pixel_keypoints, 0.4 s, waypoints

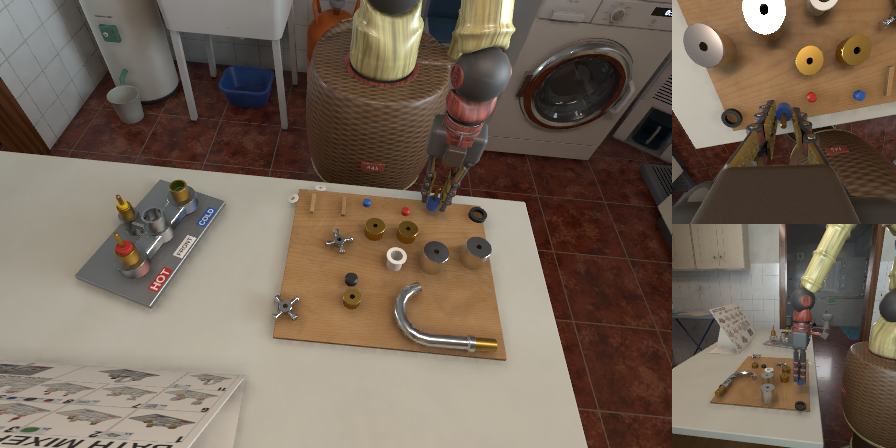R 202 -58 833, -5 60 80, -97 -22 11, 23. Camera 686, 5 -60 -80

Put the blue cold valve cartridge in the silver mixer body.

R534368448535441455520436454
